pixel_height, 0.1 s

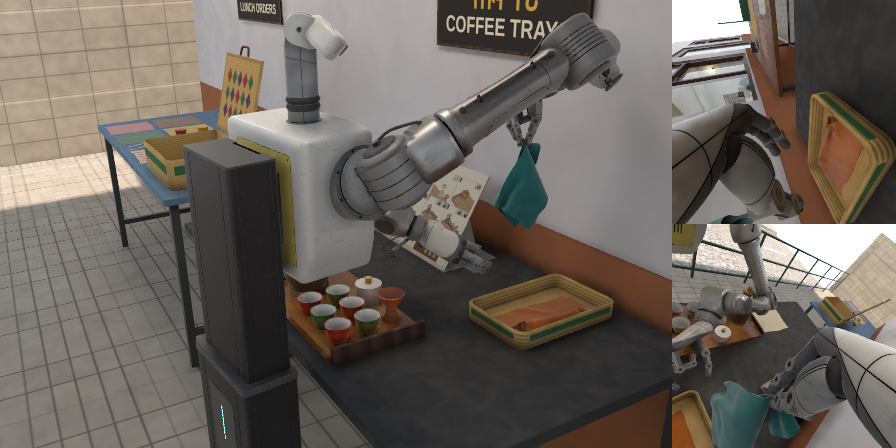R 430 395 1547, 1 100 1, -84 0 54, 0, tips 17 40 136, 27 53 135, 8 54 136, -11 47 60. L 306 665 1457, 78 50 39, -45 0 89, 59, tips 12 -14 134, 26 -89 135, 7 -89 135, -11 -44 71. Base. Camera 828, -1 36 93, 100 4 0

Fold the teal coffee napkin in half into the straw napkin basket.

R522139433t502520493i496491497m499491495r500500500 L473260162500500500500t500500500i500500500m500500500r500500500 B500500500
